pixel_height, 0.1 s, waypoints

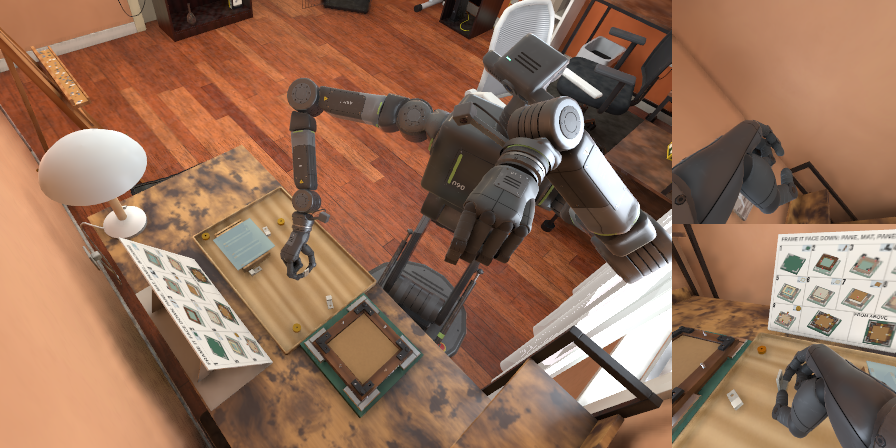R 0 1077 590, 40 80 -45, -75 0 -67, 4, tips 18 33 106, 19 59 108, 6 45 66, -10 42 59, -22 41 53. L 184 435 267, -33 81 -49, 46 59 67, 10, tips 18 -29 106, 18 -65 108, 6 -44 74, -10 -40 66, -22 -39 59. Base. Camera 1145, 7 81 59, 100 -8 0

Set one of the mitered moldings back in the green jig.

R304274068500501501496t500503498i501496498m500500500l501500500 L440269693500500500501t500500500i500500500m500499500r500500500l501500500 B500500500
